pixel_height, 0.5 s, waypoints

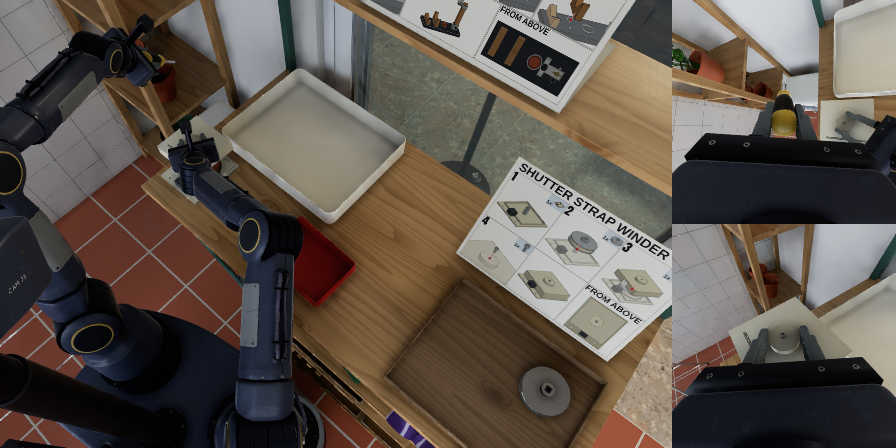R -370 1011 782, -28 50 82, 95 0 32, 44. L -419 792 838, 5 71 70, 62 52 -58, 28. Base. Camera 1157, 0 88 47, 100 0 0

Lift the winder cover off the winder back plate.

R231184142500512500490 L148058366501500500472 B500500500
